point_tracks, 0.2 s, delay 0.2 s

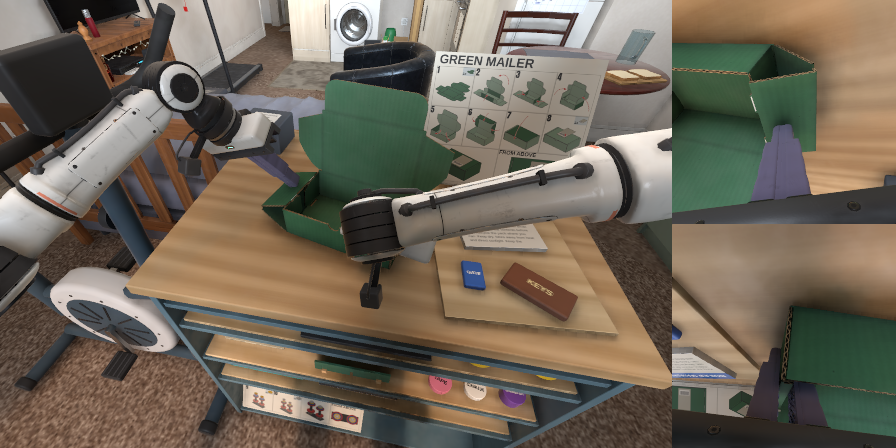R 121 20 565, 32 5 94, -90 -30 32, 9. L -90 -90 610, 49 36 79, -84 -3 54, 0. Base. Head 5 44. Camera 431, 0 -72 -69
0: (390.3, 231.9, 0.452)
1: (407.5, 236.0, 0.560)
2: (392.5, 231.1, 0.570)
10: (247.6, 144.5, 0.515)
11: (286.8, 178.4, 0.615)
12: (294.4, 177.9, 0.604)
base: (0.000, 0.000, 0.000)
head: (0.089, 0.766)

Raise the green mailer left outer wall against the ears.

0: (389.8, 233.4, 0.455)
1: (406.5, 237.4, 0.564)
2: (392.6, 232.7, 0.573)
10: (247.3, 136.0, 0.504)
11: (286.5, 172.1, 0.605)
12: (294.3, 171.6, 0.594)
